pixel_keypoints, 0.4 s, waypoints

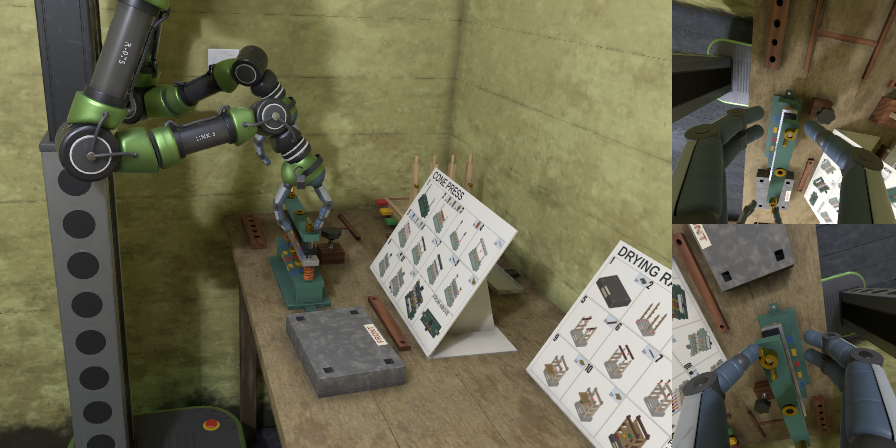R -73 -1 1390, -5 93 36, -99 -1 -10, 47, tips 0 -34 146, 12 30 147, -12 30 147. L -143 -165 1637, -4 93 36, 94 -8 32, 44, tips 0 31 145, 12 -30 147, -12 -30 146. Base. Camera 700, 5 -93 -36

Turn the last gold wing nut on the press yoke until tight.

R450412514463493513435492514t500502500i500500500m500501500 L442328500452399499430401501t500500500i500500500m500500500 B500499500
